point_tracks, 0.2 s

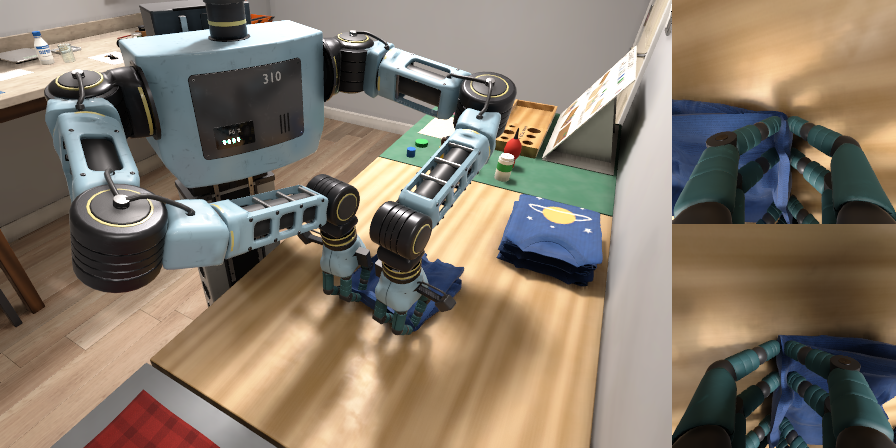R 28 125 794, 16 74 66, 52 -63 58, 1, tips 19 -11 129, 19 7 128, -19 9 129, -19 -10 129. L 117 168 734, 12 72 68, -67 57 -48, 3, tips 19 10 129, 19 -9 129, -19 -10 129, -19 9 129. Base. Camera 584, 0 -81 -58
0: (340.3, 244.1, 0.716)
1: (347.1, 292.4, 0.788)
2: (352.7, 284.3, 0.800)
3: (0.019, -0.011, 0.129)
4: (0.019, 0.007, 0.128)
5: (-0.019, 0.009, 0.129)
6: (-0.019, -0.010, 0.129)
10: (400.7, 274.6, 0.653)
11: (397.7, 322.5, 0.729)
12: (405.4, 313.7, 0.740)
13: (0.019, 0.010, 0.129)
14: (0.019, -0.009, 0.129)
15: (-0.019, -0.010, 0.129)
16: (-0.019, 0.009, 0.129)
base: (0.000, 0.000, 0.000)

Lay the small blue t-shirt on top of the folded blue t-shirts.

0: (341.0, 240.9, 0.712)
1: (347.9, 289.6, 0.785)
2: (353.1, 282.1, 0.797)
3: (0.019, 0.012, 0.116)
4: (0.019, -0.025, 0.104)
5: (-0.019, -0.026, 0.104)
6: (-0.019, 0.025, 0.103)
10: (402.0, 272.1, 0.649)
11: (399.1, 320.2, 0.726)
12: (405.8, 312.6, 0.735)
13: (0.019, -0.013, 0.115)
14: (0.019, 0.026, 0.104)
15: (-0.019, 0.025, 0.104)
16: (-0.019, -0.025, 0.104)
base: (0.000, 0.000, -0.001)
